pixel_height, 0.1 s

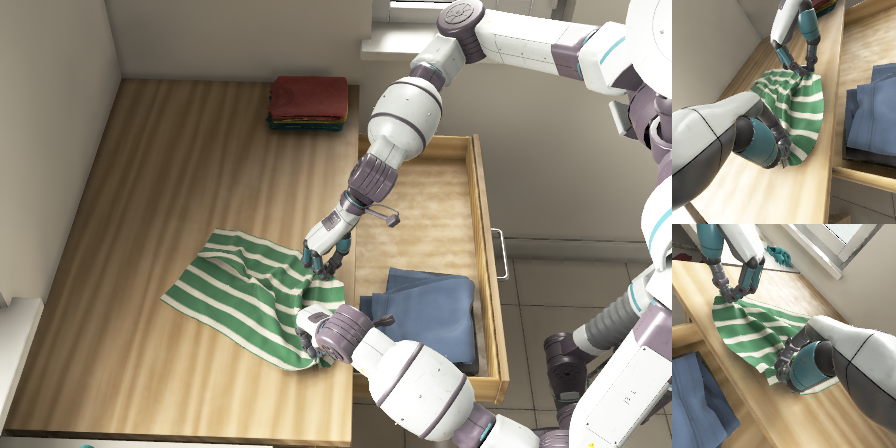R -5 1446 1183, 1 100 0, -90 1 -43, 0, tips 25 55 151, 34 68 154, 6 65 152. L -21 1453 969, -1 100 1, 57 2 -82, 0, tips 21 -56 150, 29 -68 154, 6 -64 152. Base. Camera 1618, 1 74 67, 100 -1 0

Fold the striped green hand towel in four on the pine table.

R327268172t501523489i495480491m500496498 L319348172500500500500t504478490i500519492m500505498 B500500500
